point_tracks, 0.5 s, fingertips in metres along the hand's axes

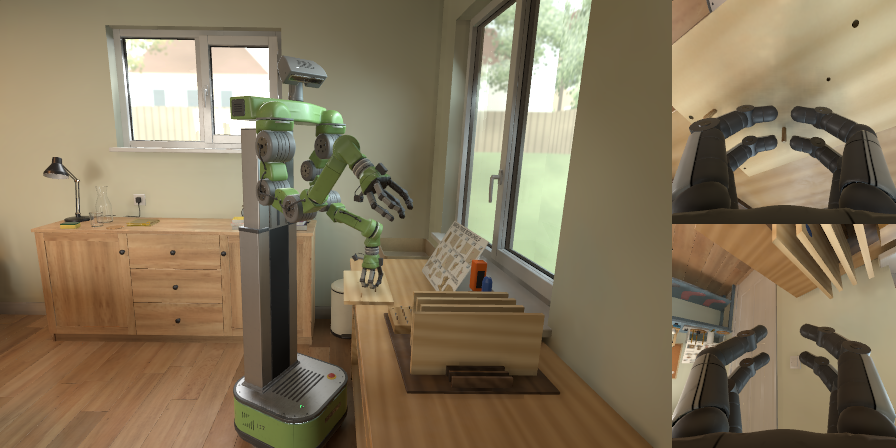R 171 -35 1048, 56 74 -37, 67 -15 73, 36, tips 18 -26 147, 18 26 147, -18 26 147, -18 -26 146. L 153 271 1655, 1 98 18, 50 -16 85, 12, tips 18 14 131, 18 -14 131, -18 -15 131, -18 15 130. Base. Camera 1362, 1 -98 -20
0: (371.8, 179.1, 1.093)
1: (392.5, 211.3, 1.028)
2: (403.9, 208.8, 1.069)
3 thumb: (0.018, -0.026, 0.147)
4 index: (0.018, 0.026, 0.147)
5 middle: (-0.018, 0.026, 0.147)
6 ring: (-0.018, -0.026, 0.146)
10: (370.9, 259.2, 1.633)
11: (372.3, 285.2, 1.669)
12: (369.1, 287.5, 1.642)
13 thumb: (0.018, 0.014, 0.131)
14 index: (0.018, -0.014, 0.131)
15 middle: (-0.018, -0.015, 0.131)
16 ring: (-0.018, 0.015, 0.130)
base: (0.000, 0.000, 0.000)

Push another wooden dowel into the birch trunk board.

0: (371.8, 179.0, 1.093)
1: (392.5, 211.2, 1.028)
2: (403.8, 208.7, 1.069)
4 index: (0.018, 0.027, 0.146)
5 middle: (-0.018, 0.027, 0.146)
6 ring: (-0.018, -0.027, 0.146)
10: (370.6, 257.4, 1.633)
11: (372.1, 283.4, 1.668)
12: (368.9, 285.7, 1.641)
14 index: (0.018, -0.014, 0.130)
15 middle: (-0.018, -0.015, 0.130)
16 ring: (-0.018, 0.014, 0.131)
